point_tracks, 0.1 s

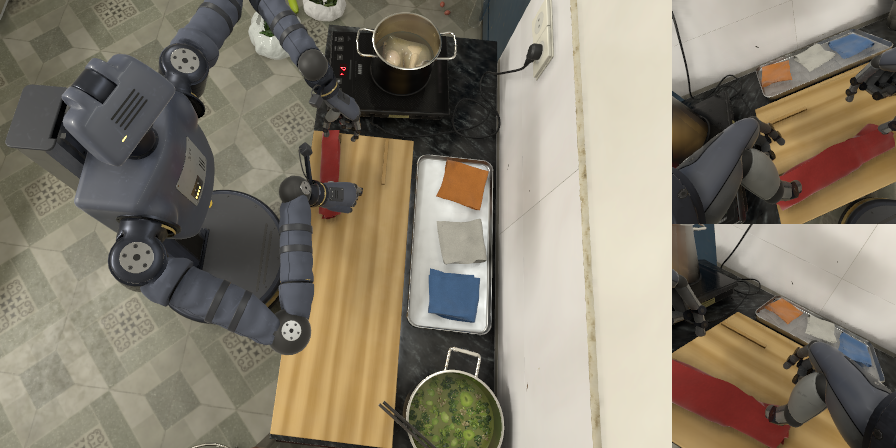R 20 -82 1252, 4 2 100, 100 2 -4, 41, tips 15 8 125, 15 85 126, 6 44 74, -10 40 66, -21 39 60. L 13 -246 1298, -17 59 79, -98 -14 -10, 39, tips 15 -10 124, 15 -84 125, 6 -44 74, -10 -40 66, -21 -39 60. Base. Camera 2007, 1 -31 -95
0: (341.1, 188.0, 1.133)
1: (330.9, 192.0, 1.254)
2: (353.7, 192.5, 1.251)
3: (0.015, 0.008, 0.125)
4: (0.015, 0.085, 0.126)
5: (0.006, 0.044, 0.074)
6: (-0.010, 0.040, 0.066)
7: (-0.021, 0.039, 0.060)
10: (347.8, 99.8, 1.203)
11: (329.0, 132.7, 1.295)
12: (350.0, 136.2, 1.301)
13: (0.015, -0.010, 0.124)
14: (0.015, -0.084, 0.125)
15: (0.006, -0.044, 0.074)
16: (-0.010, -0.040, 0.066)
17: (-0.021, -0.039, 0.060)
base: (0.000, 0.000, 0.000)

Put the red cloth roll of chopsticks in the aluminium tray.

0: (331.4, 185.9, 1.150)
1: (320.8, 189.1, 1.270)
2: (343.3, 189.9, 1.269)
3: (0.015, 0.008, 0.124)
5: (0.006, 0.044, 0.073)
7: (-0.021, 0.039, 0.059)
10: (347.9, 99.9, 1.203)
11: (329.0, 132.7, 1.295)
12: (350.0, 136.2, 1.301)
